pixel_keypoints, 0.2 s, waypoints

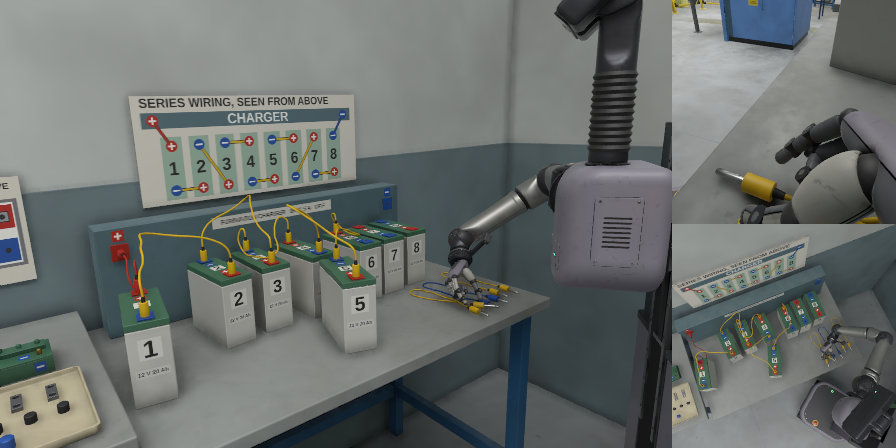R 350 192 1211, 41 80 -44, -84 15 -52, 26, tips 13 13 105, 13 66 106, 5 37 62, -8 34 55. Base. Camera 503, -4 -97 -22

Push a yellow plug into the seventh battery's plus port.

R610554492640609491630615494t500504500i500496500m500500500r500500500 B500500500
